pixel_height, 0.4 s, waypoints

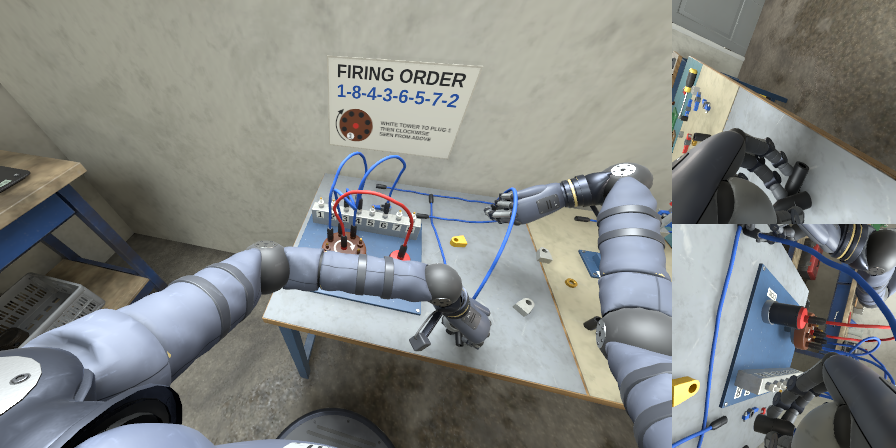R 400 457 464, -32 63 71, -84 15 -51, 10, tips 15 31 124, 24 55 126, 6 56 125, -10 43 56, -22 42 51. L 276 606 223, 8 94 34, -83 -12 55, 21, tips 16 -31 125, 23 -78 125, 6 -58 126, -10 -40 66, -22 -39 60. Base. Camera 638, 0 74 67, 100 0 0

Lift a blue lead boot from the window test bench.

R493209180500500500490t502519494i497489496m500492496r500500500l501499501 L453327030501500502479t502482493i499510498m500508495r500500495l501500496 B500500501
